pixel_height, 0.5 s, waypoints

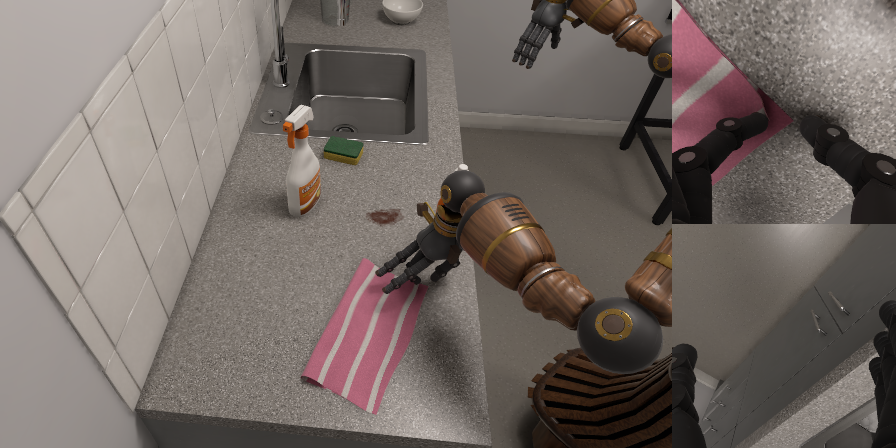R 572 712 1353, 0 100 0, -78 0 -63, 126, tips 0 -75 145, 23 74 147, 0 74 147, -23 74 147. L 190 851 662, -15 99 -5, 94 16 30, 23, tips 0 21 145, 23 -99 132, 0 -20 146, -23 -102 129. Camera 878, 0 72 69, 100 0 0

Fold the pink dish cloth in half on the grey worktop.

R538050166 L425264068504500489499t500499500i500497497m500500500r500500500
